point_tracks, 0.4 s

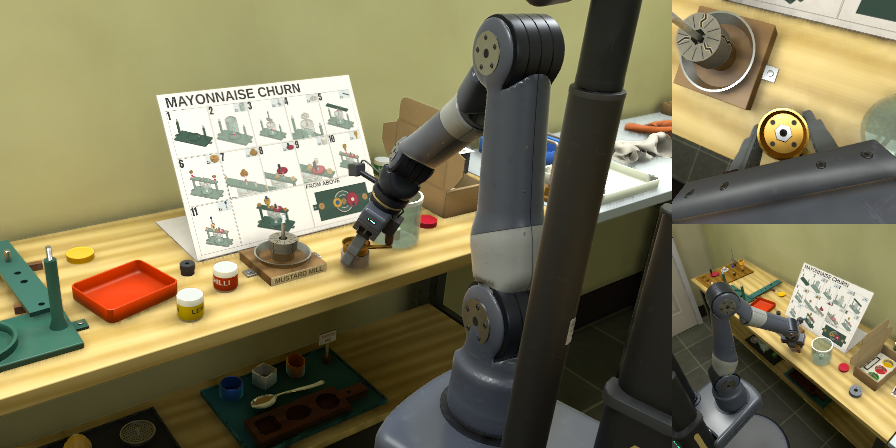R 33 53 1327, -46 74 50, 34 -37 86, 53. Camera 625, 5 -91 -42
0: (383.4, 203.3, 1.267)
1: (346.2, 258.7, 1.295)
2: (358.5, 243.1, 1.358)

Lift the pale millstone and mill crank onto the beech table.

0: (383.2, 206.3, 1.270)
1: (346.9, 260.3, 1.302)
2: (357.7, 246.8, 1.357)
